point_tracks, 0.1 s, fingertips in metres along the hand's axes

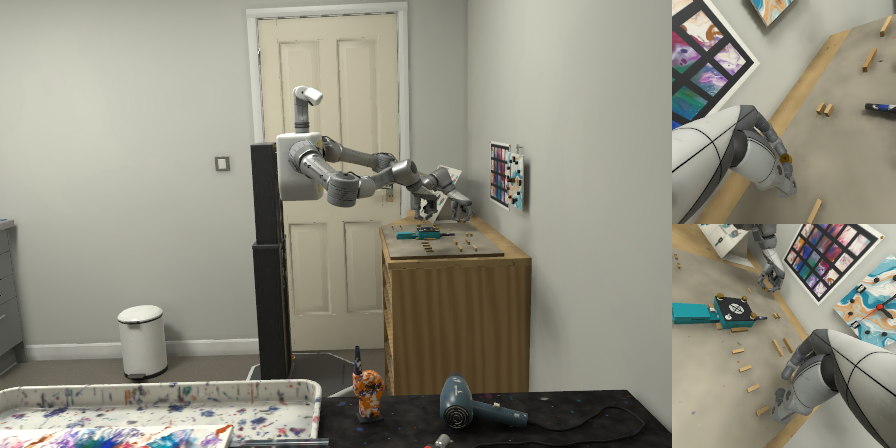R 350 -18 2268, 4 98 18, 83 -13 54, 6, tips 17 35 122, 18 67 124, 7 47 80, -10 44 71. L 580 -10 2642, 4 98 19, -85 -6 52, 3, tips 17 -37 122, 19 -64 124, 7 -48 69, -11 -45 61. Base. Camera 1437, -4 -98 -18
0: (422.9, 188.3, 2.246)
1: (420.8, 218.8, 2.261)
2: (425.8, 217.9, 2.275)
3 thumb: (0.017, 0.035, 0.122)
4 index: (0.018, 0.067, 0.124)
5 middle: (0.007, 0.047, 0.080)
6 ring: (-0.010, 0.044, 0.071)
10: (460.4, 195.1, 2.620)
11: (458.1, 220.7, 2.648)
12: (462.9, 221.0, 2.636)
13 thumb: (0.017, -0.037, 0.122)
14 index: (0.019, -0.064, 0.124)
15 middle: (0.007, -0.048, 0.069)
16 ring: (-0.011, -0.045, 0.061)
base: (0.000, 0.000, 0.000)

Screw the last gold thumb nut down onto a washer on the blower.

0: (423.0, 188.3, 2.246)
1: (420.9, 218.8, 2.261)
2: (425.8, 217.9, 2.275)
10: (458.3, 190.2, 2.607)
11: (456.2, 216.0, 2.634)
12: (460.5, 216.2, 2.624)
13 thumb: (0.017, -0.045, 0.120)
14 index: (0.020, -0.057, 0.120)
15 middle: (0.007, -0.048, 0.067)
16 ring: (-0.011, -0.046, 0.060)
